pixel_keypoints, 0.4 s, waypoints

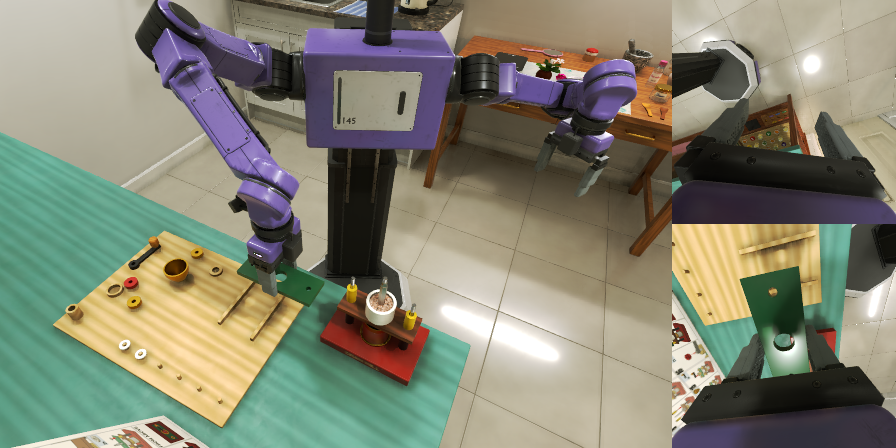R -106 98 723, -2 72 69, 46 -61 65, 57. L 500 -104 849, -2 72 69, 50 61 -62, 94. Base. Camera 1553, 2 -72 -69

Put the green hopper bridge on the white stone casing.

R513480412502576425519537420 L747357500 B500500500
